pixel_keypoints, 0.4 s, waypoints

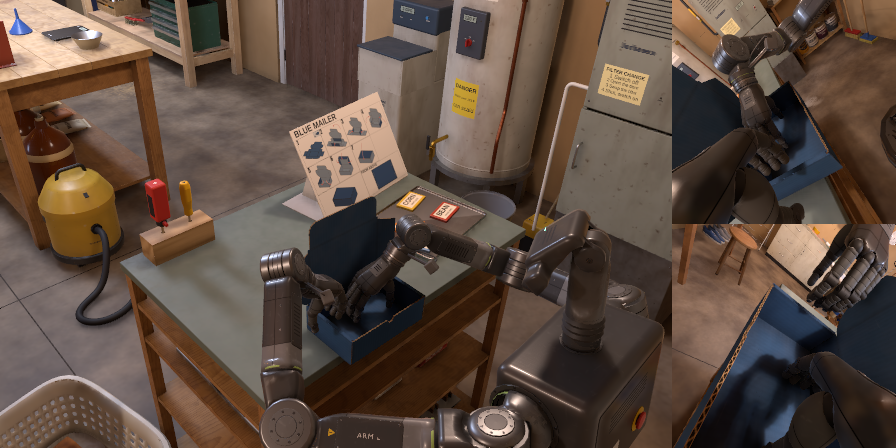R 89 211 1485, -6 81 58, -86 26 -45, 85, tips 14 -3 124, 21 97 126, 6 97 126, -13 97 122, -26 94 107. L -21 210 1324, -2 83 56, -69 40 -61, 50, tips 15 -14 124, 21 -80 125, 4 -80 125, -13 -80 122, -28 -82 109. Base. Camera 1874, 2 -83 -55

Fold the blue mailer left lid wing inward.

R538579505550625502520643509t502519501i500492501m499496499r500500500l498504500 L476572482468653478485620489t500500500i500500500m500500500r500500500l500500500 B500500500
